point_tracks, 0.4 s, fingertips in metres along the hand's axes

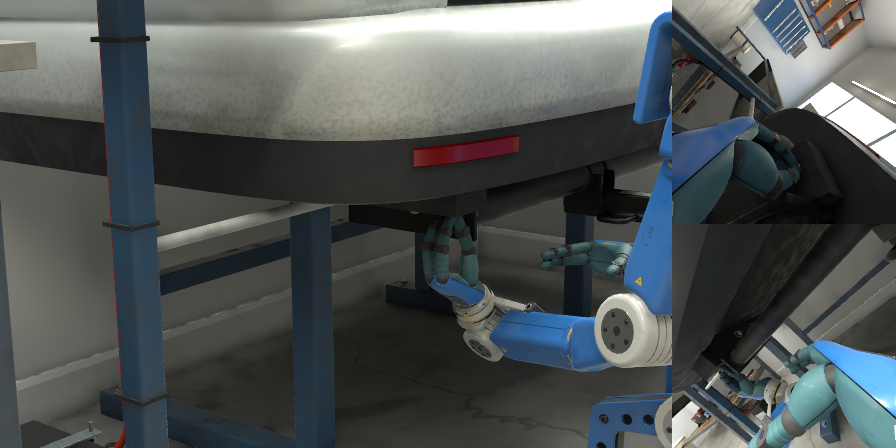R 376 63 1734, -72 16 -68, -70 -14 70, 96, tips 15 -12 123, 21 106 124, 4 106 125. L 167 -1 1630, -3 -97 -23, 77 -17 61, 5, tips 17 -36 123, 23 -59 125, 6 -55 123. Base. Camera 547, -2 -98 -22
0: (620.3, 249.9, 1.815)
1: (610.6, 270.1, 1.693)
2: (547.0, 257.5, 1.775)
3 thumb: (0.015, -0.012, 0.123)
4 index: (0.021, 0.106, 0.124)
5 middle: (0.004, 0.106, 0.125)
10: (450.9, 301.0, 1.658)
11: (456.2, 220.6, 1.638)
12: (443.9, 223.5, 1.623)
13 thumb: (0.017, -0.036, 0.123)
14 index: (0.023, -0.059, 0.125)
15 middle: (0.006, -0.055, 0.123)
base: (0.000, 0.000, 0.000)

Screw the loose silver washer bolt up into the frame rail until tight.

0: (620.3, 250.0, 1.815)
1: (610.5, 270.2, 1.693)
2: (546.9, 257.6, 1.775)
4 index: (0.021, 0.106, 0.125)
10: (448.1, 301.3, 1.655)
11: (459.1, 221.4, 1.632)
12: (438.3, 223.0, 1.625)
13 thumb: (0.017, -0.033, 0.123)
14 index: (0.024, -0.062, 0.125)
15 middle: (0.006, -0.058, 0.123)
